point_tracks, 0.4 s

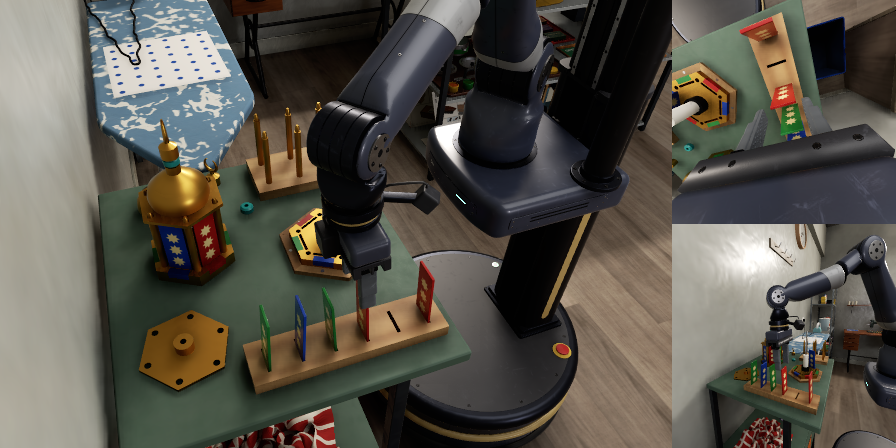R 29 74 725, 7 71 70, 33 65 -69, 52. Base. Camera 683, 0 -73 -68
0: (352.8, 213.8, 0.641)
1: (347.8, 261.1, 0.750)
2: (367.7, 300.9, 0.701)
base: (0.000, 0.000, 0.000)

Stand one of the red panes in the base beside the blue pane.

0: (352.9, 228.0, 0.658)
1: (348.0, 272.2, 0.767)
2: (367.5, 311.8, 0.717)
